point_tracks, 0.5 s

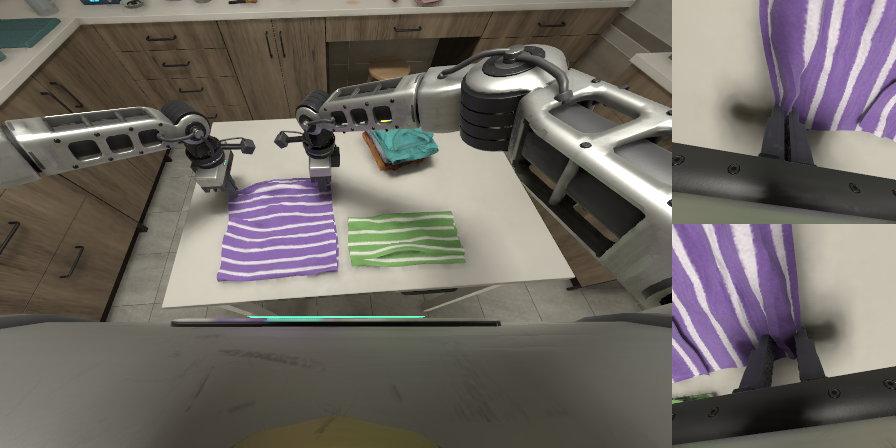R -36 -109 601, 0 47 88, -5 -88 47, 23. L -270 -85 588, 0 47 88, 6 88 -47, 2. Base. Head 0 62. Camera 1333, 0 -47 -88
0: (318.5, 148.3, 0.495)
1: (321.6, 188.9, 0.591)
2: (321.2, 176.1, 0.611)
10: (209.6, 157.6, 0.482)
11: (231.5, 194.2, 0.583)
12: (232.9, 187.2, 0.594)
base: (0.000, 0.000, 0.000)
head: (-0.001, 1.083)

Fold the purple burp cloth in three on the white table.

0: (318.8, 151.1, 0.492)
1: (321.8, 189.9, 0.591)
2: (321.5, 180.0, 0.606)
10: (210.0, 158.3, 0.484)
11: (231.8, 194.9, 0.585)
12: (233.1, 187.9, 0.595)
